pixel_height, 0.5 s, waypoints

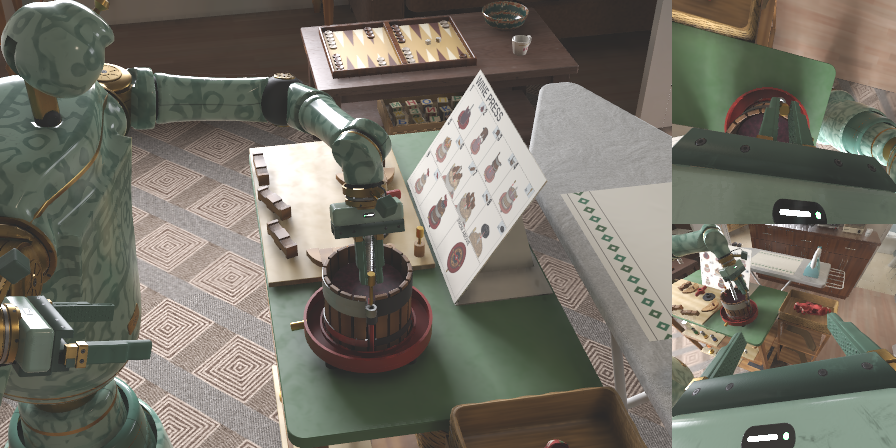R -263 721 779, 82 38 43, 54 -26 -80, 110. L 31 959 1153, 5 93 -37, -99 0 -15, 14. Base. Camera 1172, -2 60 80, 100 3 0

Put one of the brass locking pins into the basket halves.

R120329451 L370285191500501500486 B500500500
